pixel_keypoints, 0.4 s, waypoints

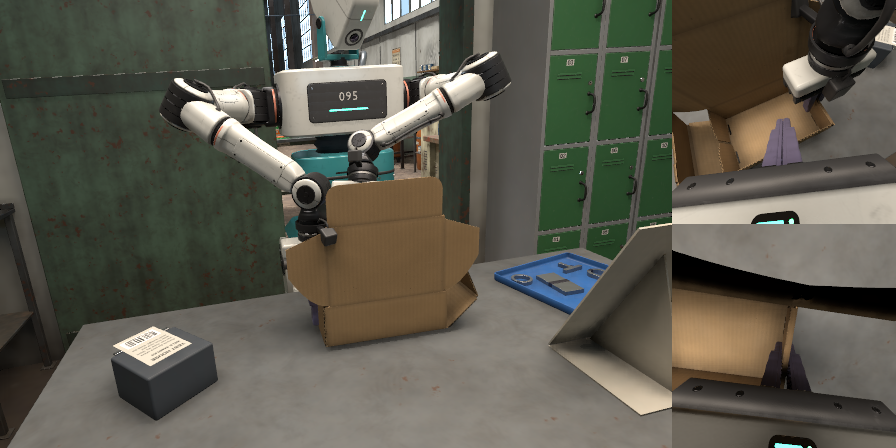R -32 186 902, 5 96 28, -98 10 -18, 8. L 48 71 934, -6 95 -31, -99 -2 11, 0. Base. Camera 460, -6 -96 -28

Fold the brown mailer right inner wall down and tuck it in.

R480553500489635499478638501 L500486524486558501499558497 B500500500
